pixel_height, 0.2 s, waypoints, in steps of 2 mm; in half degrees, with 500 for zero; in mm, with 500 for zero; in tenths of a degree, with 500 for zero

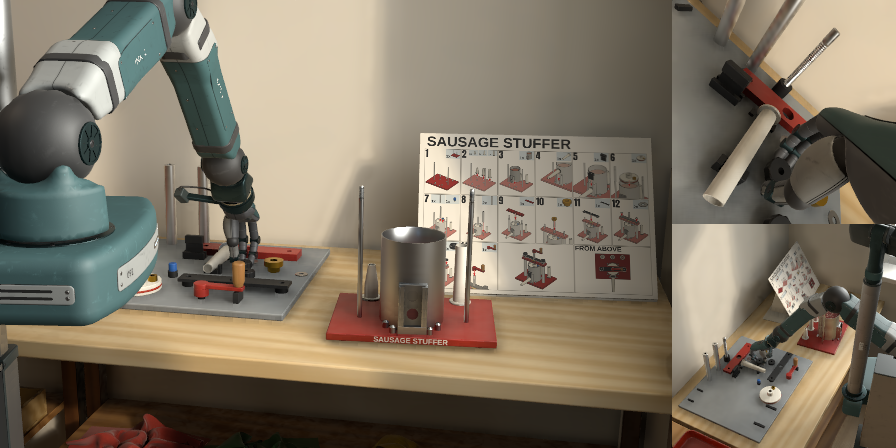R -172 511 1695, 0 100 0, 25 0 97, 28, tips 16 24 124, 21 68 125, 4 67 125. Base. Camera 1391, 0 25 97, 100 -1 0

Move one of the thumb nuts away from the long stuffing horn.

R240260440500500500481t501517496i499489498m500494498 B500500500
